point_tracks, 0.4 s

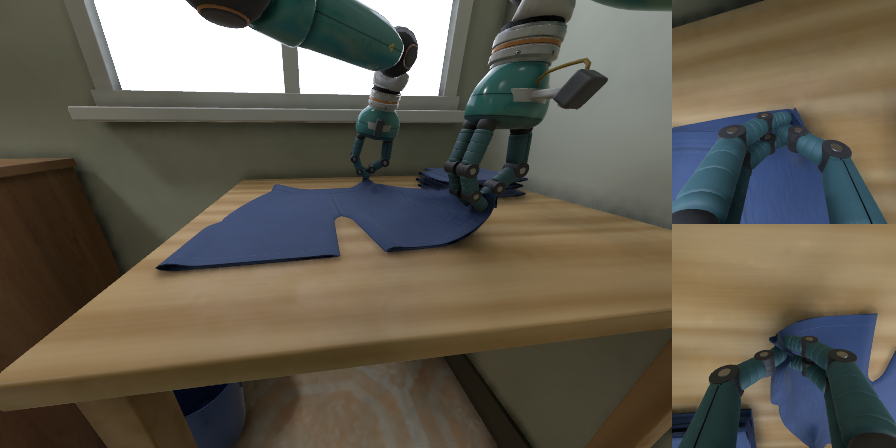R 191 -34 299, -5 92 38, -98 3 -19, 0, tips 0 -5 141, 12 7 144, -12 7 144. L 72 -125 545, -14 75 65, 98 18 1, 0, tips 0 -1 141, 12 0 143, -12 3 142. Base. Head 13 23. Camera 908, 0 -92 -39
0: (509.3, 94.4, 0.253)
1: (484.5, 197.1, 0.301)
2: (471.7, 197.2, 0.297)
3: (0.000, -0.005, 0.141)
4: (0.012, 0.007, 0.144)
5: (-0.012, 0.007, 0.144)
10: (377.7, 120.2, 0.468)
11: (368.6, 172.5, 0.545)
12: (360.5, 171.0, 0.545)
13: (0.000, -0.001, 0.141)
14: (0.012, 0.000, 0.143)
15: (-0.012, 0.003, 0.142)
base: (0.000, 0.000, 0.000)
head: (0.228, 0.395)

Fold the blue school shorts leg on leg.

0: (509.4, 91.7, 0.252)
1: (484.6, 195.1, 0.300)
2: (471.4, 195.2, 0.296)
3: (0.000, 0.017, 0.127)
4: (0.012, -0.012, 0.134)
5: (-0.012, -0.013, 0.134)
10: (377.5, 118.9, 0.467)
11: (368.4, 171.4, 0.545)
12: (360.3, 169.9, 0.545)
13: (0.000, -0.006, 0.138)
14: (0.012, 0.006, 0.141)
15: (-0.012, 0.006, 0.141)
